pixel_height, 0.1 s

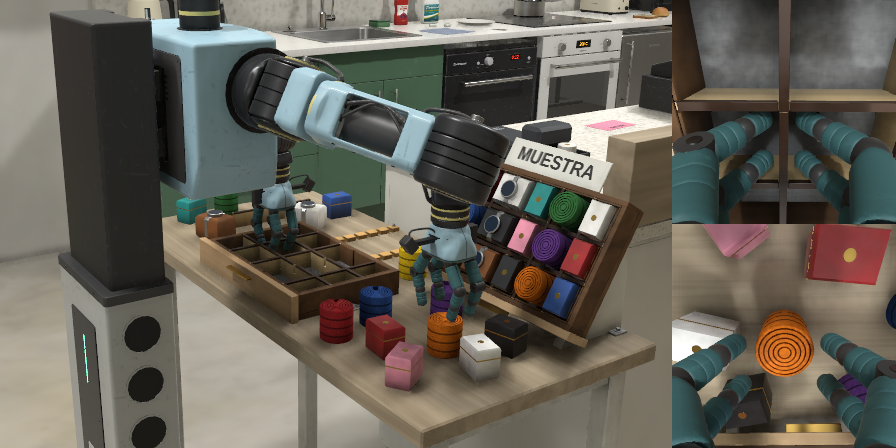R 178 575 1330, 0 100 0, -55 0 83, 55, tips 19 -36 131, 19 35 131, -19 35 131, -19 -35 131. L -118 621 1727, -1 100 -1, 56 0 -83, 16, tips 19 16 131, 19 -16 131, -19 -16 131, -19 17 131. Base. Camera 662, 0 32 95, 100 -1 0

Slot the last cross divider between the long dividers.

R445302087500500500501t500500500i500500500m500500500r500500500 L274235057500500500501t500500500i500499500m500499500r500500500 B500500500
